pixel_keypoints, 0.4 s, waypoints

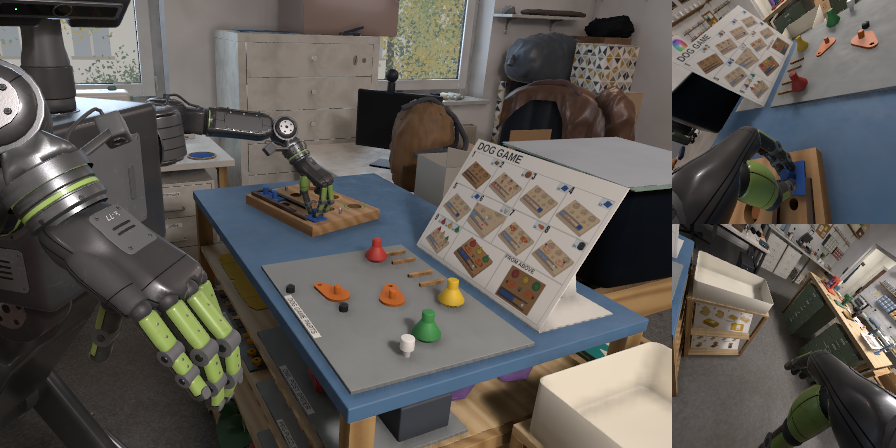R -141 113 436, -4 93 36, 97 12 -22, 96, tips 15 -12 123, 21 106 124, 4 106 125, -13 107 122, -28 104 102. L -55 -35 1396, -3 94 35, -90 -18 39, 8, tips 15 -34 124, 24 -56 125, 7 -58 125, -10 -43 56, -22 -42 51. Base. Camera 526, 4 -93 -36

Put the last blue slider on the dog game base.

R315501500 L470408518467472517473474519t502491497i499505498m500503499r500500500l500500500 B500500500
